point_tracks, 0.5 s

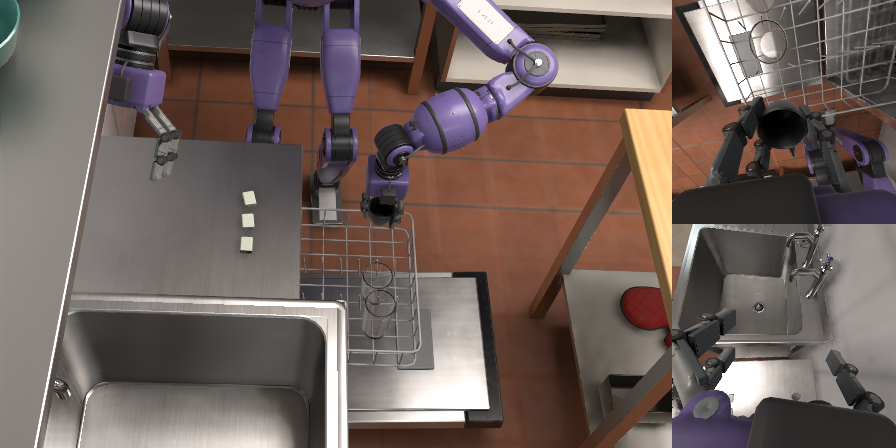R -347 -87 1386, -20 96 19, -98 -21 5, 128. L 103 -31 2043, -8 55 83, -100 -4 -7, 52. Camera 2314, 8 -55 -83
0: (127.7, 93.2, 1.363)
1: (161.3, 177.7, 1.382)
2: (71.5, 158.5, 1.389)
10: (385.4, 179.6, 1.943)
11: (363.6, 209.3, 2.040)
12: (394.0, 210.6, 2.045)

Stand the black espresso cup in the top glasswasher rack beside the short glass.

10: (380.5, 210.1, 2.044)
11: (361.9, 237.3, 2.141)
12: (387.0, 238.2, 2.146)
